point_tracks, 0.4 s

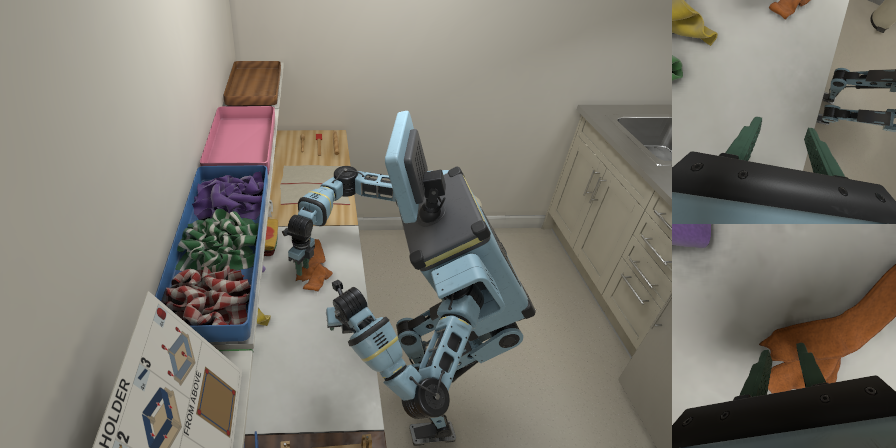R -128 171 1886, 0 79 61, 50 -53 68, 35. L 23 305 1480, -7 45 89, 99 -7 11, 60. Base. Camera 1348, 2 -78 -62
0: (300.5, 243.8, 1.813)
1: (297.7, 272.0, 1.867)
2: (305.6, 263.5, 1.905)
10: (346.1, 312.8, 1.373)
11: (355.8, 323.1, 1.484)
12: (329.4, 325.5, 1.475)
base: (0.000, 0.000, 0.000)

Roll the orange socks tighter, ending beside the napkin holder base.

0: (300.5, 244.3, 1.814)
1: (297.7, 272.5, 1.869)
2: (305.6, 263.9, 1.907)
10: (346.2, 312.8, 1.373)
11: (355.8, 323.0, 1.484)
12: (329.4, 325.5, 1.475)
